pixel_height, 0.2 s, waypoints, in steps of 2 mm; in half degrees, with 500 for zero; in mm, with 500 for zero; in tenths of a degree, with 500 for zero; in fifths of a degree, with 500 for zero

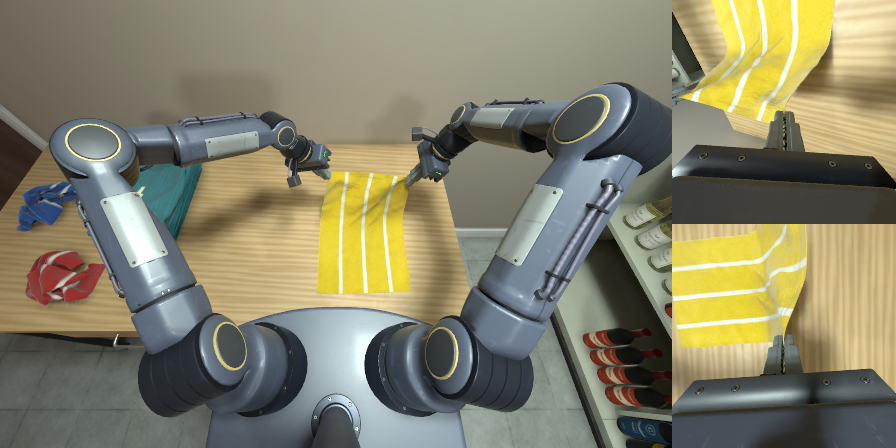R 214 627 502, -40 92 0, 0 0 100, 2. L -29 617 513, 46 87 17, -88 42 23, 2. Base. Head 0 60. Camera 1591, 0 87 49, 100 0 0

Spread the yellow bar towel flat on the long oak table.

R406178470500500499498 L325173474500496500498 B500500500 E500500
